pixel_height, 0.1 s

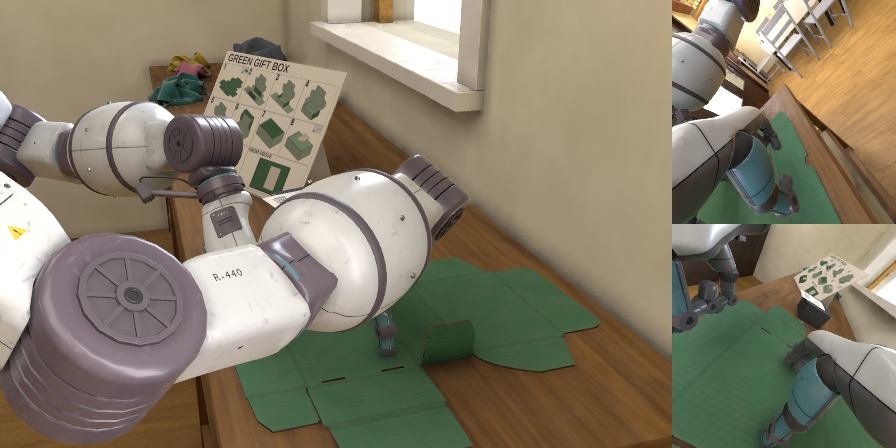R 46 514 894, 1 100 2, -30 -2 95, 109, tips 22 -7 153, 30 123 154, 6 123 154. L -118 491 852, 23 97 7, -30 0 95, 28, tips 24 -25 133, 24 -92 135, 8 -55 93. Base. Camera 535, 0 38 93, 100 1 0

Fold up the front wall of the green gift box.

R369328005495501500503t500501500i500500500m497507501 L248322039495486505501t500500500i500500500m500500500 B500500500
